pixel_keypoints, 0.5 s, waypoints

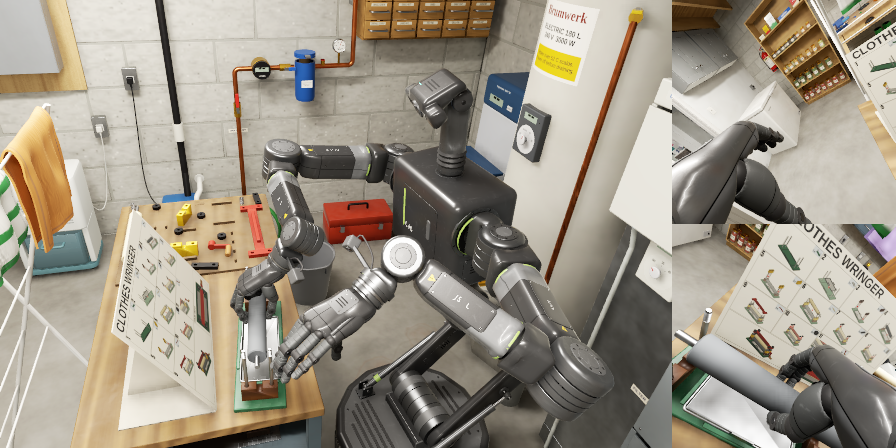R -178 204 1089, -3 85 52, -99 4 -12, 34, tips 15 22 125, 24 70 126, 6 70 125, -10 43 56, -22 41 51. L -44 220 787, -31 89 34, 77 3 64, 96, tips 15 12 123, 21 -106 124, 4 -106 125, -13 -107 122, -28 -104 102. Base. Camera 881, 3 -84 -54

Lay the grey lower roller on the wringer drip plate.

R419604533430664530413665532t502528491i497485496m500488496r500499500l501499501 L495607501499691500442707500 B500499500
